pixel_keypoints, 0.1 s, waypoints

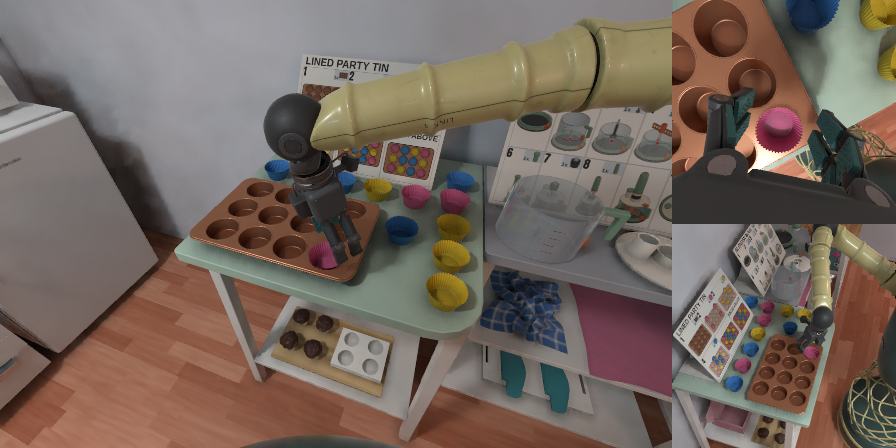R 2 24 568, 23 65 72, 43 59 -68, 80. Head 9 41. Camera 1264, 0 -75 -66

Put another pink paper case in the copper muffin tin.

R505429521508479514531524522
